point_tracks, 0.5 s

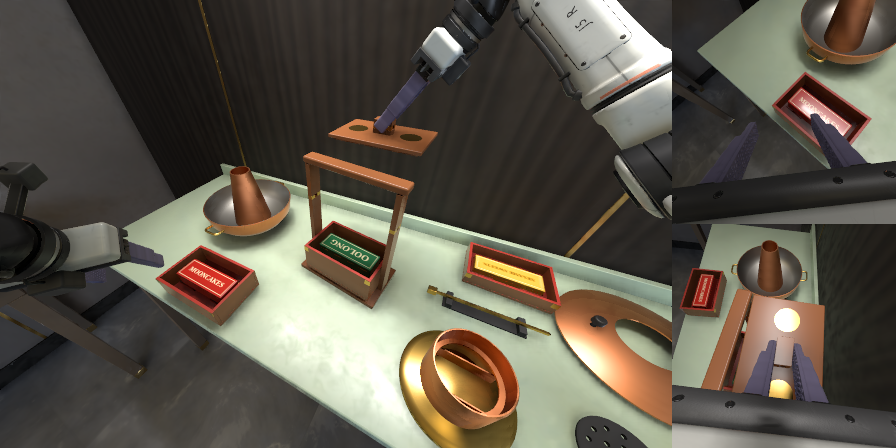R 103 -213 468, -49 44 76, 52 -55 65, 24. L -379 80 410, -22 28 93, 92 -25 30, 80. Base. Head -6 40. Camera 522, 0 -76 -64
0: (430.9, 65.8, 0.377)
1: (380.3, 124.0, 0.454)
2: (388.2, 118.7, 0.482)
10: (70.0, 257.8, 0.298)
11: (159.0, 258.9, 0.425)
12: (93.8, 275.6, 0.395)
base: (0.000, 0.000, 0.000)
head: (-0.098, 0.700)

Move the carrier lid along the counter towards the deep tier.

0: (413.8, 37.9, 0.281)
1: (356.7, 115.7, 0.366)
2: (362.3, 112.9, 0.379)
10: (69.6, 257.7, 0.298)
11: (158.8, 258.8, 0.424)
12: (93.6, 275.6, 0.395)
